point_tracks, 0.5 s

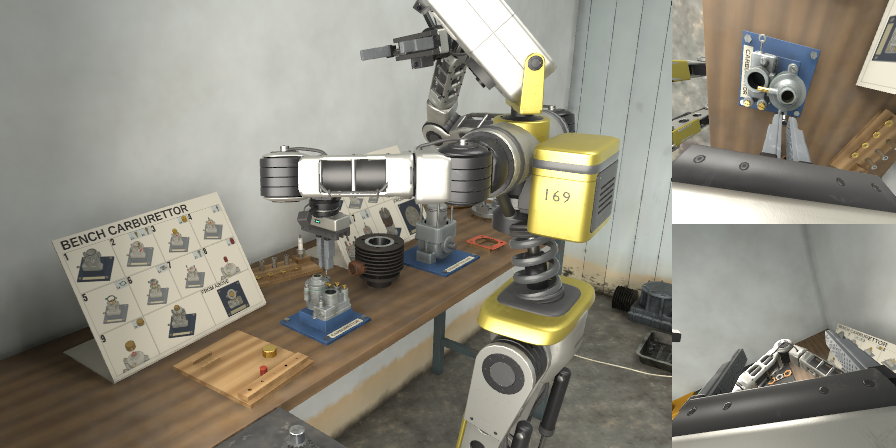R 97 -340 1170, -79 28 -54, -58 -10 81, 110. L -23 89 1371, 2 95 33, -73 -21 65, 8. Base. Camera 1482, -2 -95 -33
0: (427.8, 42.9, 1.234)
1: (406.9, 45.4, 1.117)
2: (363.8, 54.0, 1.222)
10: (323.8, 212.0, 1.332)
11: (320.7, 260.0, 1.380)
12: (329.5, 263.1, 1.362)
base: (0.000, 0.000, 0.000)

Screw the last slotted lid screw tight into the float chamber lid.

0: (427.8, 42.8, 1.234)
1: (407.0, 45.4, 1.117)
2: (363.9, 54.0, 1.222)
10: (324.5, 214.1, 1.332)
11: (322.6, 262.5, 1.377)
12: (328.9, 264.7, 1.364)
